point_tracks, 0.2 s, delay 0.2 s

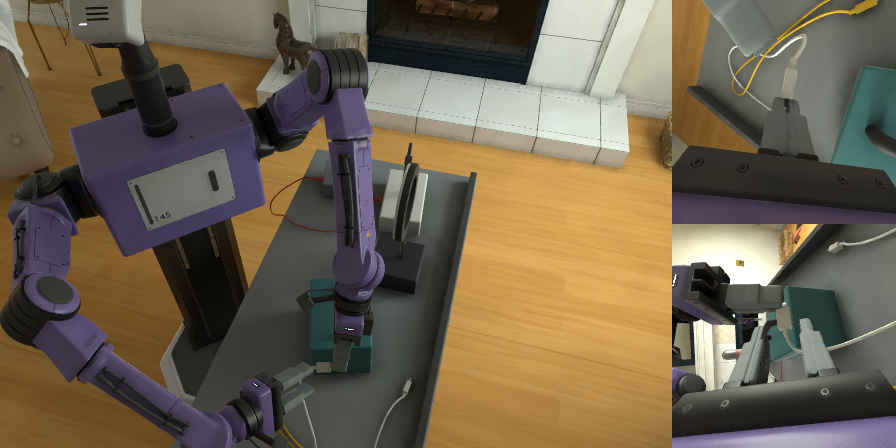R -59 292 1025, 71 -28 65, 3 93 37, 36. L 7 268 1055, -16 92 36, 0 -37 93, 3. Base. Camera 1140, -2 -66 -75
0: (251.7, 410.8, 0.947)
1: (302.6, 366.4, 1.015)
2: (304.0, 390.9, 1.035)
10: (349.2, 308.3, 1.012)
11: (338.6, 358.3, 1.066)
12: (338.7, 365.6, 1.044)
base: (0.000, 0.000, 0.000)

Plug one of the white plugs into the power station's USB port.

0: (263.0, 405.5, 0.959)
1: (312.2, 361.6, 1.027)
2: (313.5, 385.8, 1.047)
10: (349.4, 308.3, 1.012)
11: (338.8, 358.8, 1.065)
12: (338.9, 365.1, 1.046)
